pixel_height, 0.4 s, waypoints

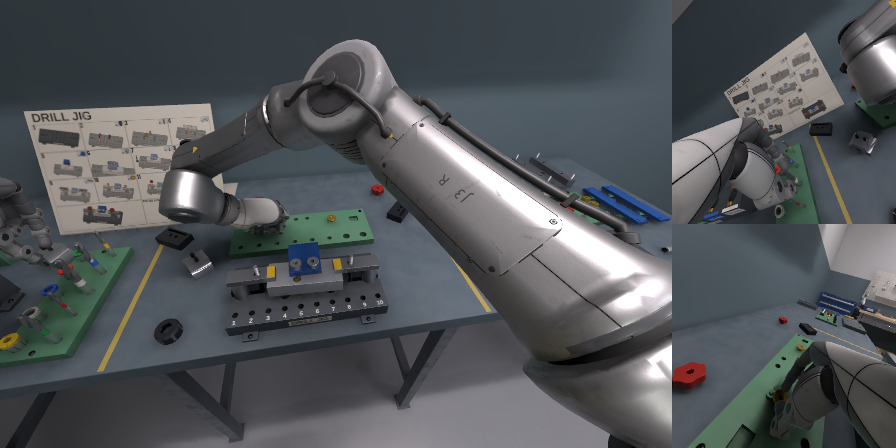R -164 437 482, -2 94 34, 95 -10 31, 6, tips 17 35 122, 19 67 124, 7 48 73, -11 44 65. L -436 273 259, 0 100 0, 38 0 -93, 6, tips 16 -34 134, 17 -67 135, 7 -47 80, -11 -43 71. Base. Head -9 41. Camera 465, 0 66 75, 100 0 0

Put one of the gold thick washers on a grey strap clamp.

R269226043498495500494t500504499i501496499m500500500r500500500 L036246192500500500499t500500499i500500500m500500500r500500500 B500500500 E501500
